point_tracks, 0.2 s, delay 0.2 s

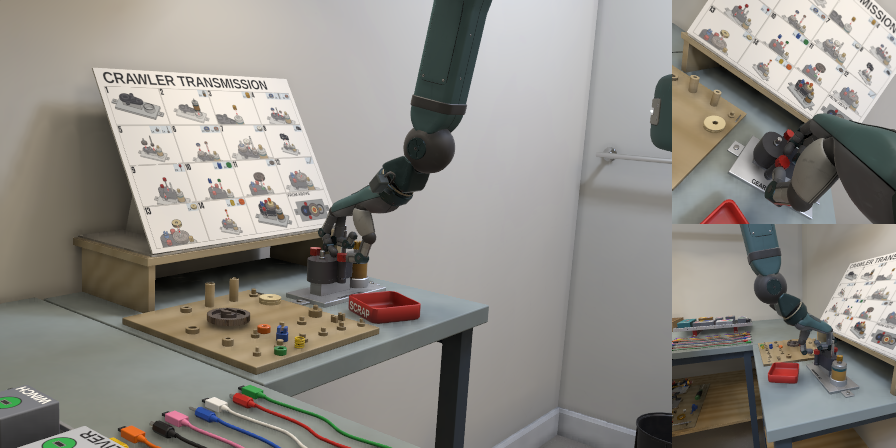R 9 61 1269, -20 97 13, -68 -23 69, 12, tips 18 28 106, 18 66 108, 7 43 75. Base. Camera 336, 5 -98 -17
0: (355.8, 187.7, 1.253)
1: (347.6, 263.5, 1.258)
2: (333.9, 258.2, 1.280)
3: (0.018, 0.028, 0.106)
4: (0.018, 0.066, 0.108)
5: (0.007, 0.043, 0.075)
base: (0.000, 0.000, 0.000)

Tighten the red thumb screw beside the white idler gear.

0: (347.3, 175.0, 1.257)
1: (342.7, 250.8, 1.264)
2: (328.6, 246.1, 1.285)
4: (0.017, 0.065, 0.108)
